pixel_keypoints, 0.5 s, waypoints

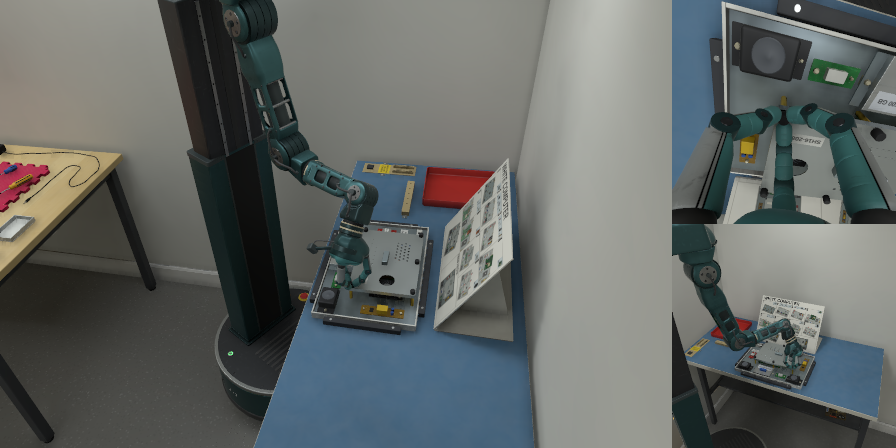R 38 151 1386, 5 78 62, 50 -55 66, 7, tips 0 -12 152, 10 6 151, -10 6 151. Base. Camera 1043, -5 -79 -62

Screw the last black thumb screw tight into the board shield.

R512533500507588502519581497t500498500i501501500m499500500 B500500500
